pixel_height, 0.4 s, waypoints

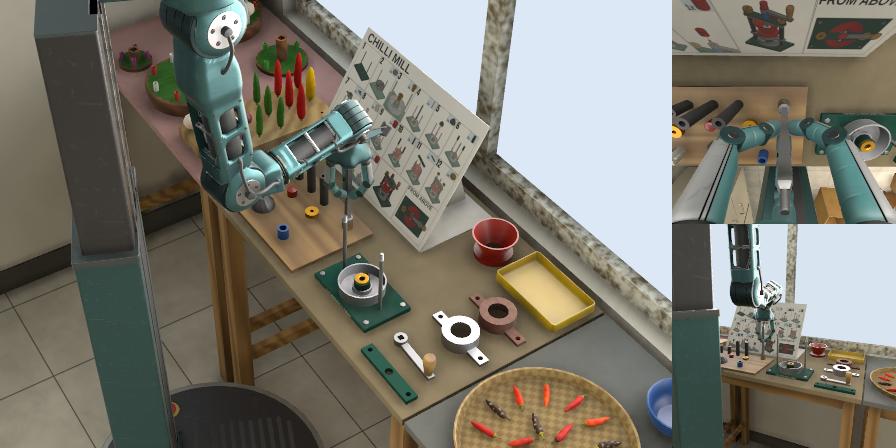R 24 1478 1691, 0 100 0, 6 0 -100, 7, tips 0 -13 152, 12 7 152, -8 5 152. Base. Camera 1590, 0 68 73, 100 0 0

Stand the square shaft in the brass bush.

R348177157500500500493t500507497i491495496m507496496 B500500500
